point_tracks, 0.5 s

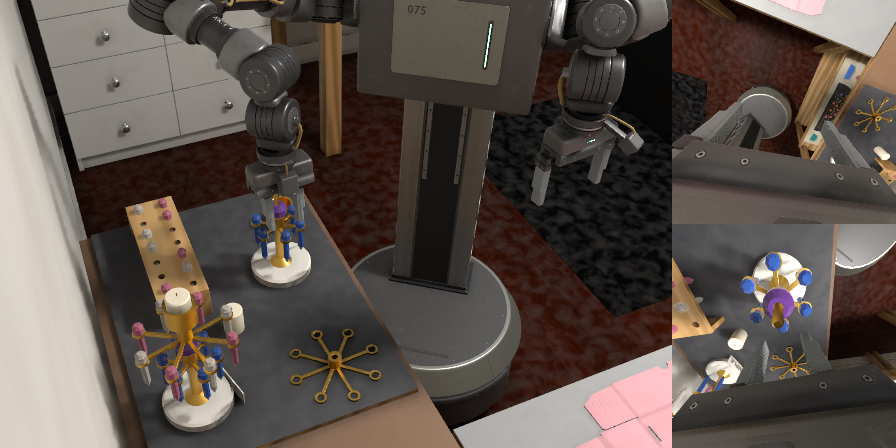R -93 -11 1397, 6 80 59, 89 -31 34, 46. L 383 -64 1267, 0 74 67, -88 31 -35, 110. Base. Camera 1116, 0 -74 -67
0: (277.5, 161.4, 1.326)
1: (267.7, 222.9, 1.386)
2: (300.3, 211.7, 1.408)
10: (581.4, 124.6, 1.186)
11: (534.8, 196.4, 1.244)
12: (596.0, 173.1, 1.289)
base: (0.000, 0.000, 0.000)

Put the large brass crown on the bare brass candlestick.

0: (306.7, 231.5, 1.276)
1: (293.6, 289.7, 1.342)
2: (326.9, 277.1, 1.364)
10: (581.6, 125.5, 1.186)
11: (534.9, 197.3, 1.244)
12: (596.1, 173.9, 1.289)
